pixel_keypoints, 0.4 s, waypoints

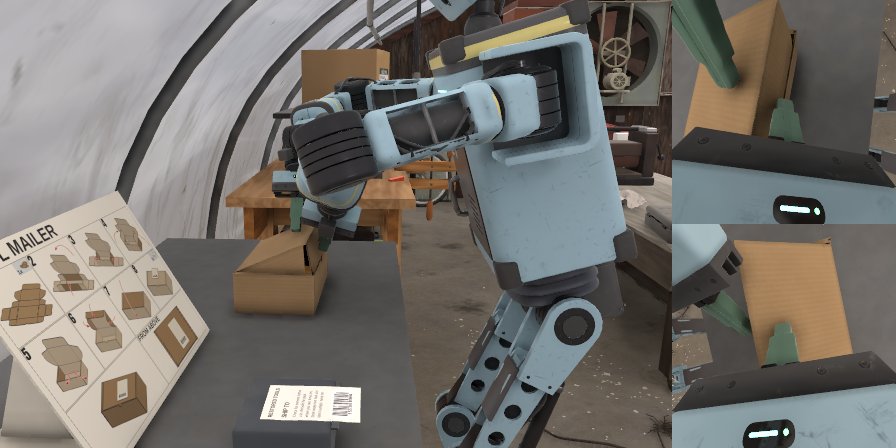R -87 4 1251, -4 95 -30, -100 -2 10, 0. L -25 44 1228, -15 63 76, 96 27 -3, 0. Base. Camera 446, 0 -97 -24

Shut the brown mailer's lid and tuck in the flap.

R465444502467522505458522505 L494457430499521434489519435 B500500500
